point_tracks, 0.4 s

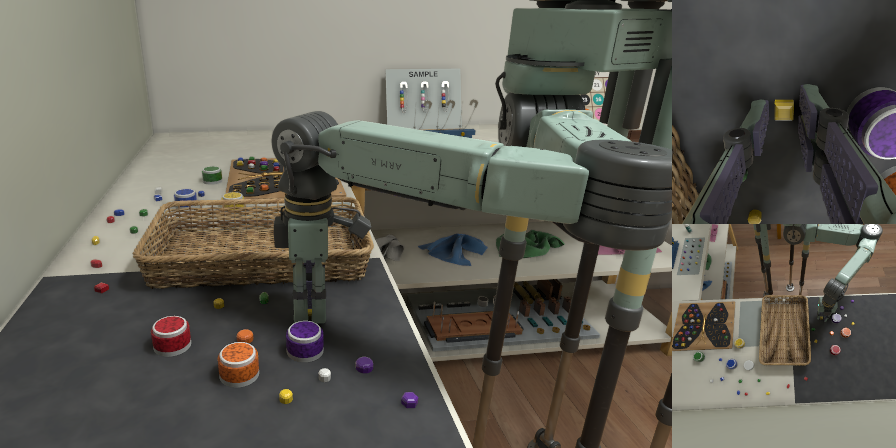R -38 119 763, 0 92 40, 4 40 -92, 25. Base. Camera 437, 0 -92 -40
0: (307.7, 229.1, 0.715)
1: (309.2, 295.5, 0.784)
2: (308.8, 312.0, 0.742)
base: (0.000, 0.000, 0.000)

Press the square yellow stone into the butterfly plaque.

0: (307.7, 229.0, 0.715)
1: (309.1, 299.8, 0.772)
2: (308.9, 307.1, 0.754)
